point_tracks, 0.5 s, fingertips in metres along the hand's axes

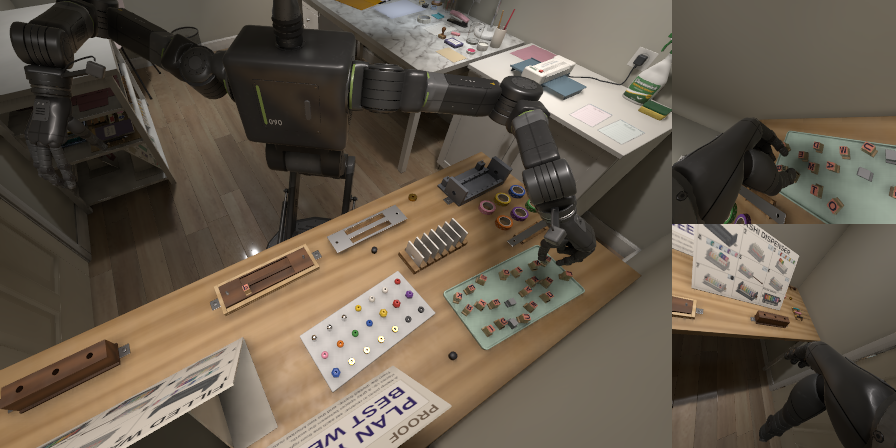R -547 -132 657, 0 59 81, -15 80 -58, 96, tips 15 -12 123, 21 106 124, 4 106 125, -13 107 122, -28 104 102. L 485 79 673, 2 60 80, -94 -26 22, 9, tips 15 -30 124, 15 -65 126, 7 -43 74, -10 -40 66, -21 -39 60. Base. Camera 694, 0 -59 -81
0: (41.6, 114.3, 0.560)
1: (101.0, 145.5, 0.690)
2: (67.0, 181.7, 0.623)
3 thumb: (0.015, -0.012, 0.123)
4 index: (0.021, 0.106, 0.124)
5 middle: (0.004, 0.106, 0.125)
6 ring: (-0.013, 0.107, 0.122)
7 little: (-0.028, 0.104, 0.102)
10: (586.0, 226.6, 0.577)
11: (544.2, 256.3, 0.677)
12: (558.6, 260.0, 0.670)
13 thumb: (0.015, -0.030, 0.124)
14 index: (0.015, -0.065, 0.126)
15 middle: (0.007, -0.043, 0.074)
16 ring: (-0.010, -0.040, 0.066)
17 little: (-0.021, -0.039, 0.060)
base: (0.000, 0.000, 0.000)

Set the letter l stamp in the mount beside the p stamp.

0: (41.6, 114.3, 0.560)
1: (101.1, 145.5, 0.690)
2: (67.1, 181.8, 0.623)
10: (610.9, 239.2, 0.619)
11: (568.7, 265.8, 0.718)
12: (582.4, 268.5, 0.713)
14 index: (0.015, -0.065, 0.125)
16 ring: (-0.010, -0.040, 0.065)
